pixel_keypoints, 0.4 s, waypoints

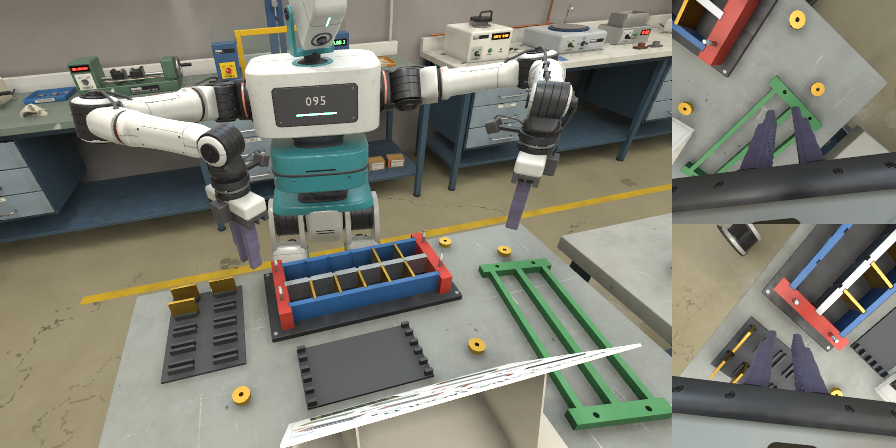R -181 73 785, 5 80 59, 74 36 -56, 23. L 387 -10 805, 4 81 59, 49 -53 69, 23. Base. Camera 1464, -4 -81 -59

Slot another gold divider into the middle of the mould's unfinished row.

R335523495353580501353599489 L690418500677484500674499500 B500500500
